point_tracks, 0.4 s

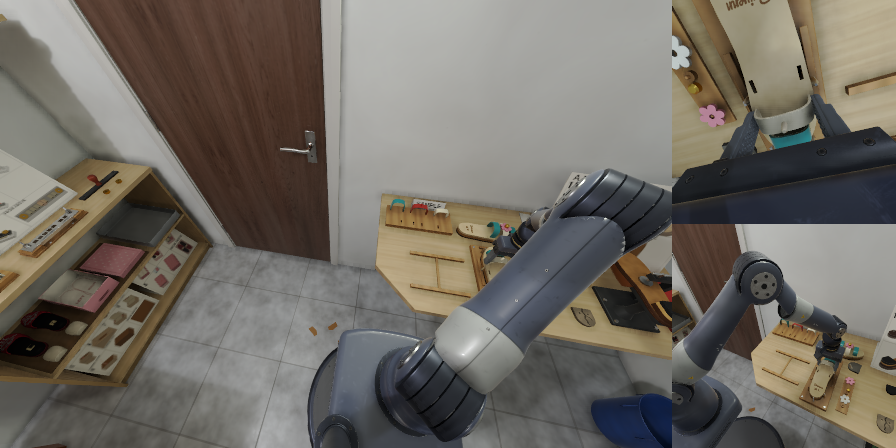R 568 134 782, 0 61 79, -98 -15 11, 66. Base. Camera 760, 0 -61 -79
0: (520.3, 242.6, 0.687)
1: (511.0, 263.4, 0.777)
2: (484.6, 259.2, 0.787)
base: (0.000, 0.000, 0.000)

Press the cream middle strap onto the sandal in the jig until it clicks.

0: (521.0, 241.5, 0.685)
1: (510.1, 262.2, 0.776)
2: (486.6, 258.5, 0.784)
